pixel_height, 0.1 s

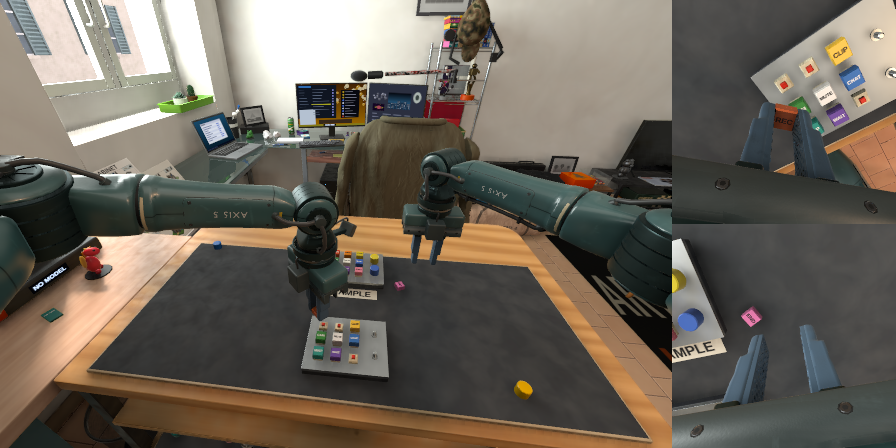R 194 387 473, 0 100 0, 99 0 -11, 30. L -32 398 342, 0 100 0, 61 0 -80, 18. Base. Camera 492, 0 53 85, 100 0 0

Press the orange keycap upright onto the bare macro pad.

R423256106 L326308089500480500482 B500500500
